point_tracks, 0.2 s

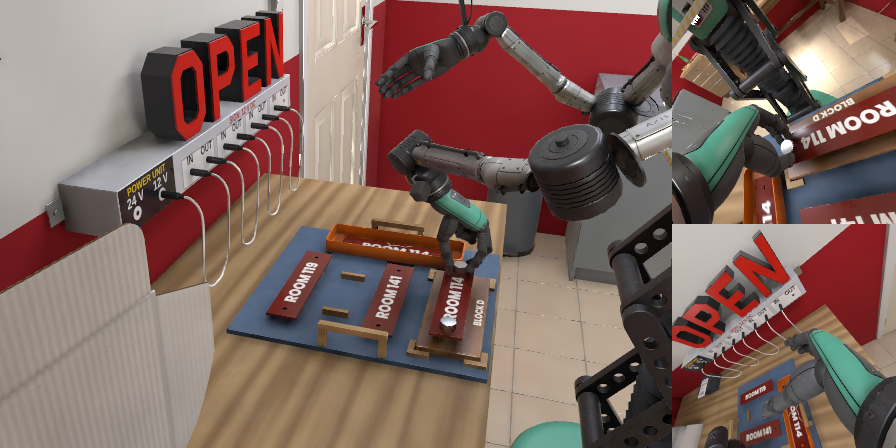R 137 -289 1275, -51 69 -51, -72 -2 69, 96, tips 15 -12 123, 21 106 124, 4 106 125, -13 107 122, -28 104 102. L 223 69 1135, -3 89 45, -99 -8 10, 19, tips 14 -29 124, 24 -63 125, 6 -64 124, -10 -42 56, -22 -42 51. Base. Camera 633, 2 -89 -45
0: (429.2, 46.7, 1.336)
1: (426.7, 75.3, 1.235)
2: (380.9, 83.0, 1.315)
3: (0.015, -0.012, 0.123)
4: (0.021, 0.106, 0.124)
5: (0.004, 0.106, 0.125)
6: (-0.013, 0.107, 0.122)
7: (-0.028, 0.104, 0.102)
10: (467.7, 200.5, 1.081)
11: (448.4, 260.3, 1.137)
12: (470.6, 262.3, 1.133)
13: (0.014, -0.029, 0.124)
14: (0.024, -0.063, 0.125)
15: (0.006, -0.064, 0.124)
16: (-0.010, -0.042, 0.056)
17: (-0.022, -0.042, 0.051)
base: (0.000, 0.000, 0.000)

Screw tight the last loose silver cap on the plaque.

0: (429.0, 46.7, 1.336)
1: (426.6, 75.3, 1.234)
2: (380.7, 83.0, 1.315)
10: (467.6, 201.0, 1.080)
11: (448.1, 261.9, 1.133)
12: (470.7, 261.7, 1.136)
13: (0.015, -0.029, 0.124)
14: (0.024, -0.066, 0.125)
15: (0.006, -0.066, 0.124)
17: (-0.021, -0.041, 0.051)
